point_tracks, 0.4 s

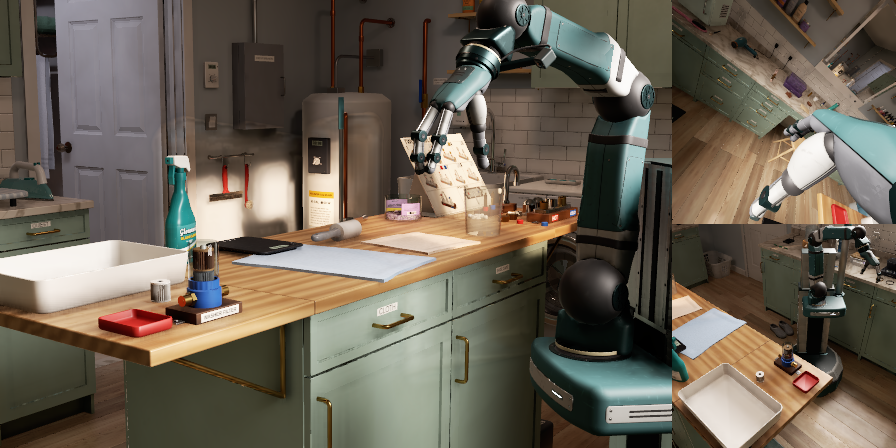R 167 -86 1241, 0 99 14, -76 9 -65, 96, tips 15 -12 123, 21 106 124, 4 106 125. Base. Camera 425, 0 -99 -15
0: (456.3, 74.5, 1.224)
1: (481.7, 159.6, 1.279)
2: (426.0, 163.7, 1.203)
3: (0.015, -0.012, 0.123)
4: (0.021, 0.106, 0.124)
5: (0.004, 0.106, 0.125)
base: (0.000, 0.000, 0.000)

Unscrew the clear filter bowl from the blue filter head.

0: (453.9, 75.3, 1.224)
1: (479.8, 160.3, 1.278)
2: (423.9, 164.6, 1.203)
base: (0.080, -0.002, -0.057)
